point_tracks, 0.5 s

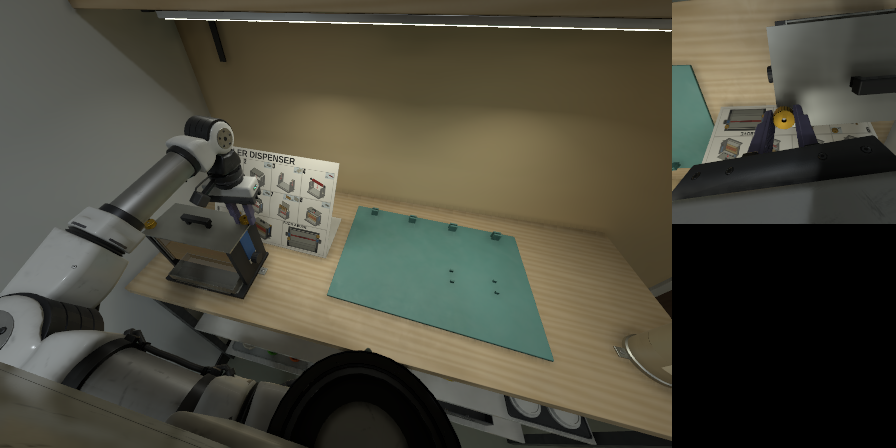R -239 -13 587, 0 70 72, -100 -7 7, 26. Base. Head 14 46. Camera 604, 0 -69 -72
0: (228.2, 180.0, 0.501)
1: (252.6, 218.8, 0.586)
2: (235.5, 217.6, 0.589)
base: (0.000, 0.000, 0.000)
head: (0.243, 0.804)

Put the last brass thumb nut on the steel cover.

0: (228.2, 180.0, 0.501)
1: (255.4, 219.0, 0.585)
2: (232.7, 217.4, 0.590)
